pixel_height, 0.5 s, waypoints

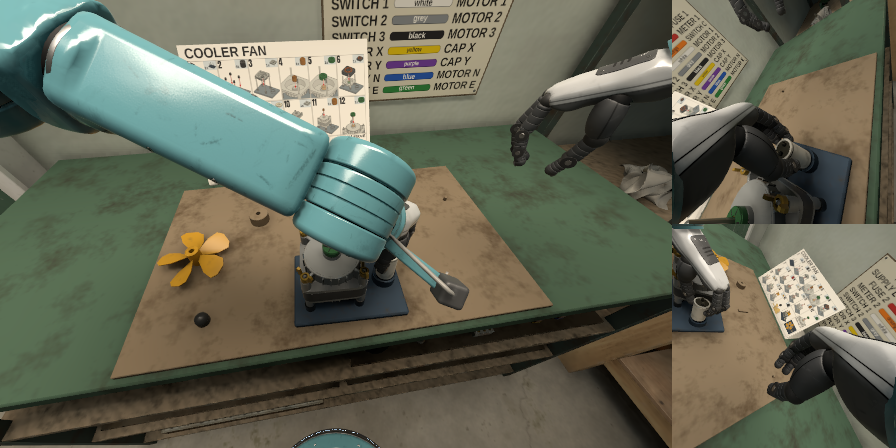R 288 198 300, 0 100 0, -71 0 71, 24, tips 15 28 125, 23 66 126, 6 67 126. L 80 311 213, 1 100 2, -51 2 -86, 24, tips 15 -28 124, 24 -67 125, 6 -67 126. Base. Head 0 48. Camera 400, 0 74 67, 100 0 0

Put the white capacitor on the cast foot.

R538159202t500500500i500500500m500500500 L386258081502505501486t502486496i499507498m500507498 B500500500
